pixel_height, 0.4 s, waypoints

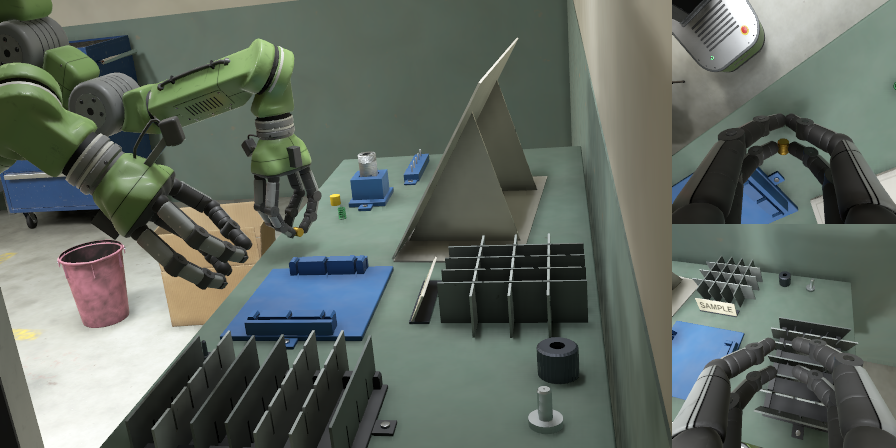R -152 298 808, 71 71 -2, -2 0 -100, 17, tips 18 -16 146, 18 17 146, -18 17 146, -18 -17 146. L -127 421 1267, 0 100 0, 76 0 65, 0, tips 18 8 146, 18 -6 146, -18 -14 146, -18 13 146. Base. Camera 469, -4 32 95, 99 12 0

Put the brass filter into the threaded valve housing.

R226258171500500500501t500499501i500500501m500500501r500500501 L287208075500469500500t500497500i500502499m500504498r500496499 B500500500
